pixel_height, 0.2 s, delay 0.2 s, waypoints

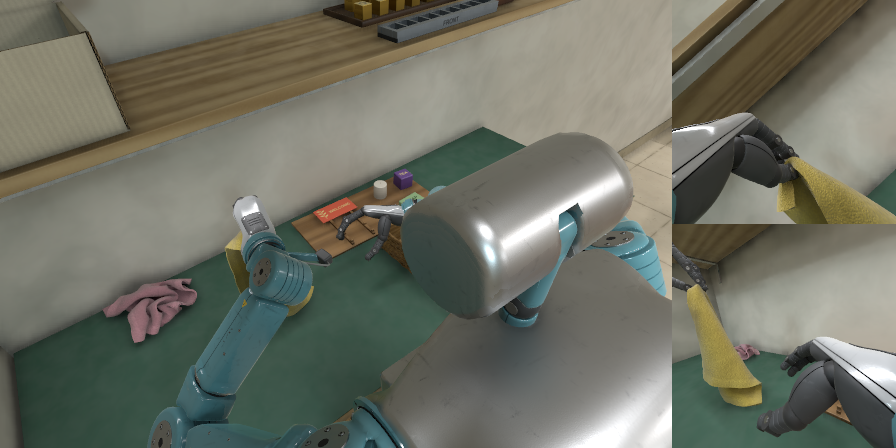R 7 679 690, -62 60 -51, -74 -21 64, 70, tips 15 4 124, 21 89 125, 4 89 125. L -191 501 577, -34 70 62, 34 71 -62, 0, tips 15 -36 125, 26 -49 125, 4 -50 126. Base. Camera 794, -4 66 75, 100 6 0

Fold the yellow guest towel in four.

R354244115500500500501t500499500i500500500m500500500 L249222294500500500500t502476491i494514494m500508496 B500500500
